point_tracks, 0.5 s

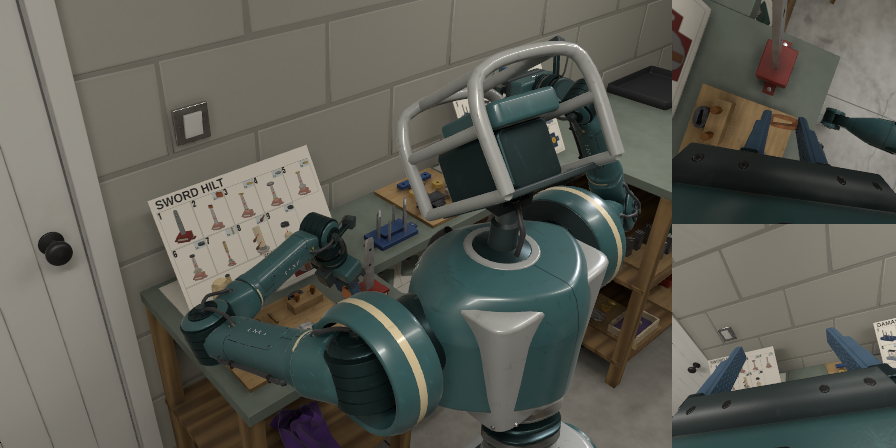R 293 -284 1261, -66 -34 67, 76 -33 57, 110. L 27 140 1381, 28 61 74, 73 37 -58, 34. Base. Camera 1791, -1 -84 -55
0: (538.6, 89.9, 1.181)
1: (463.8, 84.0, 1.224)
2: (505.4, 70.8, 1.298)
10: (331.6, 256.5, 1.291)
11: (357.1, 293.9, 1.365)
12: (338.4, 283.1, 1.396)
base: (0.000, 0.000, 0.000)

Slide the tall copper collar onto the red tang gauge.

0: (538.6, 89.9, 1.181)
1: (463.8, 84.0, 1.224)
2: (505.5, 70.8, 1.298)
10: (343.6, 241.0, 1.276)
11: (357.2, 273.0, 1.369)
12: (347.8, 270.8, 1.376)
